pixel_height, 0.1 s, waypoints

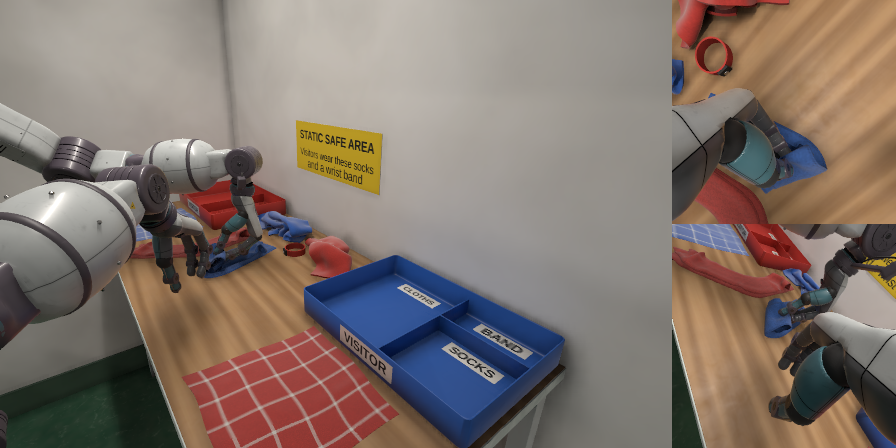R -320 387 689, 0 100 0, 24 0 97, 44, tips 21 26 153, 30 90 155, 6 90 154. L -300 432 895, -66 70 -28, -64 -71 -27, 3, tips 18 -44 154, 25 -67 155, 5 -67 154. Base. Camera 477, 0 36 93, 100 -1 0

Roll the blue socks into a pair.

R184275090500502500501t500500500i500500500 L223252044500500501497t507466486i504522491m501509495 B500500500
